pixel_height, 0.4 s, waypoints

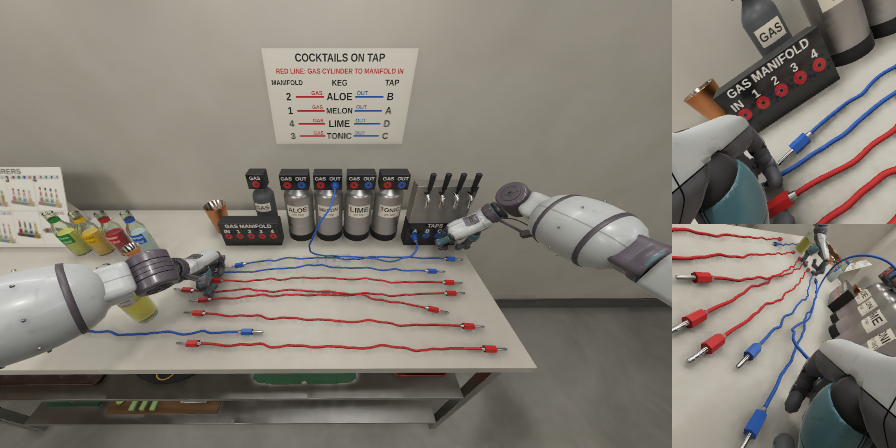R 413 570 586, -1 98 21, -100 0 -3, 14, tips 24 34 133, 26 82 134, 9 54 92. L -390 603 468, 0 99 10, 0 10 -99, 17, tips 24 -32 133, 26 -83 135, 9 -54 92. Base. Head 0 38. Camera 607, 0 61 79, 100 0 0

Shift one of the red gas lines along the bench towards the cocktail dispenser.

R450246050500500500499t500500500i500501500m500500501 L215278018500501500501t500500500i499500500m500501499 B500500500
